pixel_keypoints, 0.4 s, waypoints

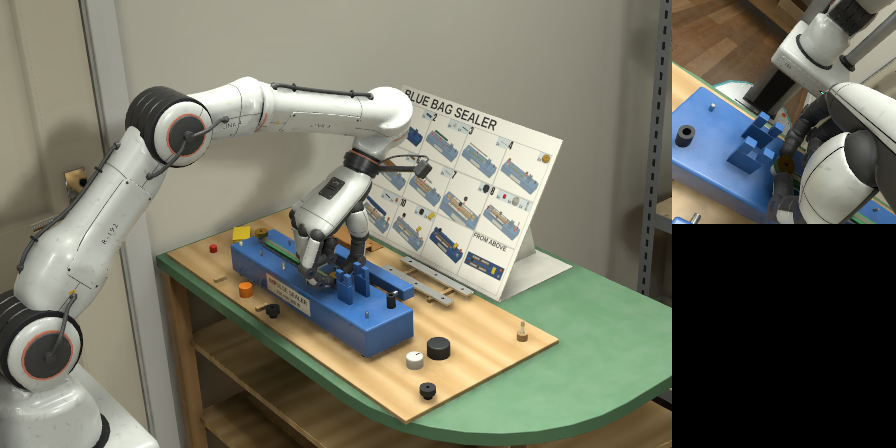R -1 100 1798, 4 90 43, -80 29 -53, 6, tips 21 47 155, 27 85 157, 9 63 99, -14 58 89, -30 57 80. Base. Camera 960, -5 -90 -44

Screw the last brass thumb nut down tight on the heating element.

R495491500506581501490591499t505494500i497505499m500500499r500500499l500500500 B500500500
